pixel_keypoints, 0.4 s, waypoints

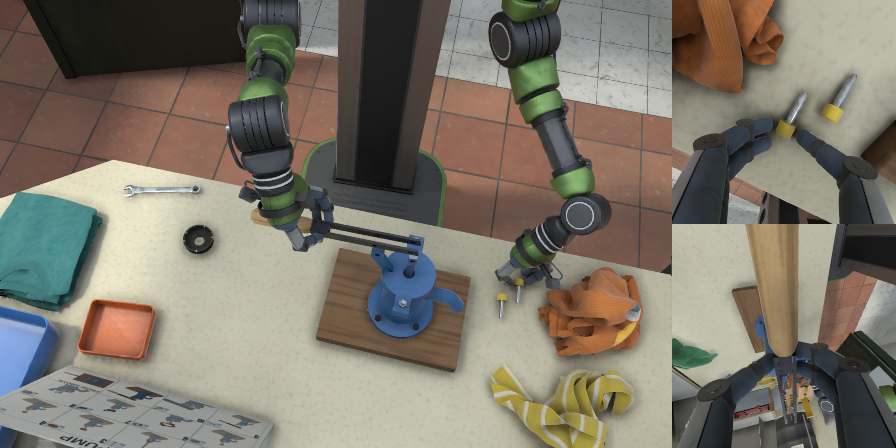R -29 6 1089, 43 37 83, 23 -93 30, 16, tips 0 -15 145, 12 17 147, -12 17 147. L 381 112 1364, -2 51 86, -96 23 -15, 25, tips 0 22 145, 12 -21 146, -12 -20 146. Camera 1277, 1 -46 -89

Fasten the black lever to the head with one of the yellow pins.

R447461500480512502483495498t500523489i500477489m500476489 L696536502673580503687575501t500489497i500509498m500508499
